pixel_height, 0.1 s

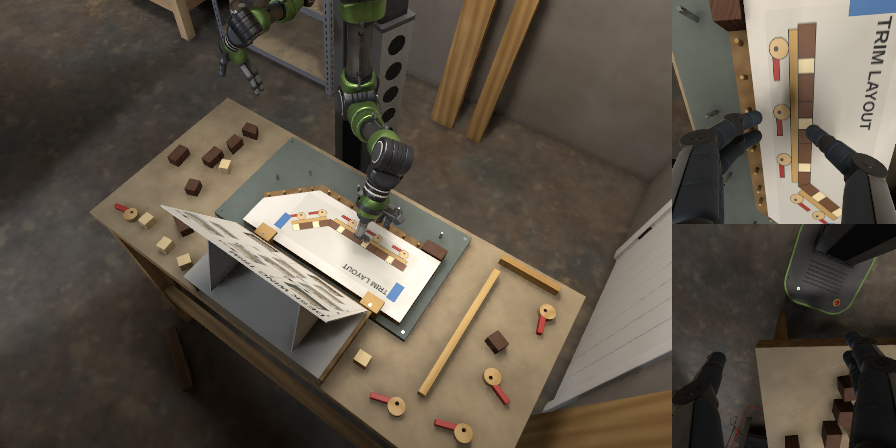R -319 1016 1189, 0 100 0, 85 0 -53, 126, tips 0 -75 146, 12 74 147, -12 74 147. L 93 1002 610, 10 99 1, -69 8 -72, 48, tips 0 33 145, 12 -32 146, -12 -32 147. Base. Camera 1094, -1 85 53, 100 1 0

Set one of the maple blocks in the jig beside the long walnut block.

R239080078500500500500t500500500i500500500m500500500 L338218093500515493499t500500500i500500500m500500500 B500500500
